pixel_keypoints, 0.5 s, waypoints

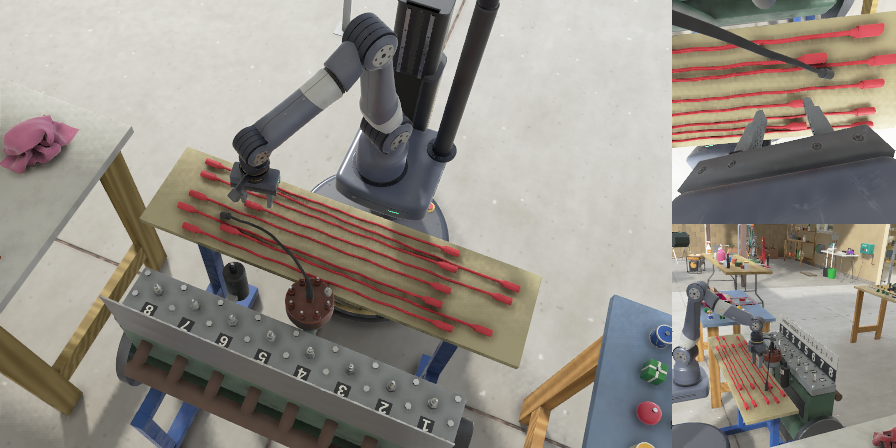R -197 -60 1526, -7 49 87, -98 -19 3, 55. Base. Camera 1419, 4 -50 -87

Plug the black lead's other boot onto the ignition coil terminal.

R395416530406452535378461518 B500500500
